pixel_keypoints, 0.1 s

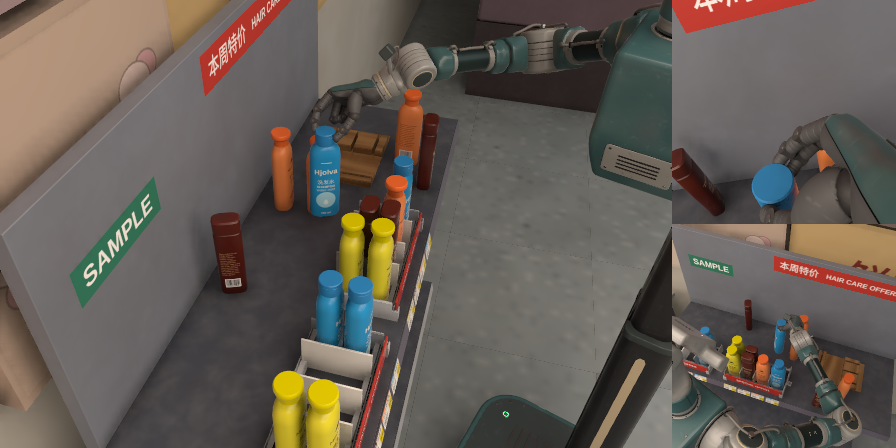R -18 -191 1283, -45 89 -4, -82 -39 42, 34, tips 16 23 124, 23 73 126, 6 71 125, -10 43 56, -22 42 51. Base. Camera 975, 1 -76 -65

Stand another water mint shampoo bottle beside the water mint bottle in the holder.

R515270501506354500489348491t504522494i499488498m500492498r500499501l500500500 B500500500
